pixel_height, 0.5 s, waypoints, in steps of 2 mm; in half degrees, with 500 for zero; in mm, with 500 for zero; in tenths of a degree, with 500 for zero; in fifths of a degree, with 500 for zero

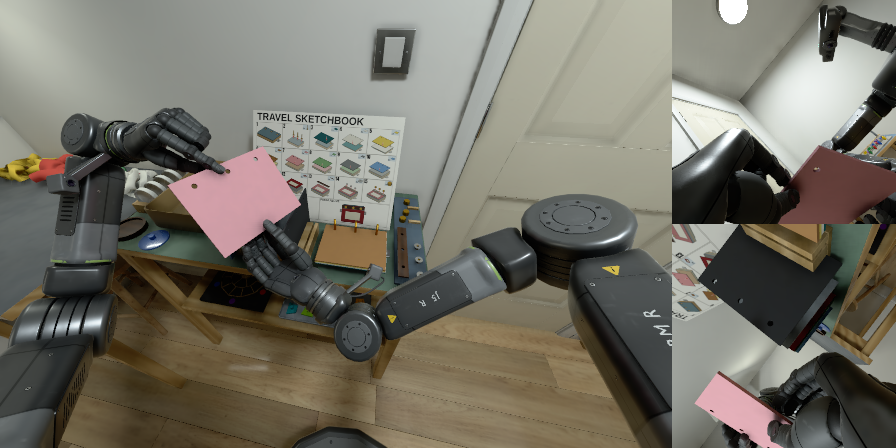R -122 267 276, -50 -77 39, -62 64 45, 13, tips 15 33 125, 22 61 126, 4 60 125, -12 61 122, -28 63 109. L -190 173 316, 85 52 -7, -48 83 29, 0, tips 18 -40 124, 19 -53 126, 7 -45 63, -10 -43 56, -22 -42 51. Base. Head 4 33. Camera 1259, -1 68 73, 100 1 0

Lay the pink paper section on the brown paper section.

R264226498500500500490t500506500i499494500m500495500r500495500l500496501 L215167543500500500501t503484493i501517493m500500501r500500500l501500500 B500500500
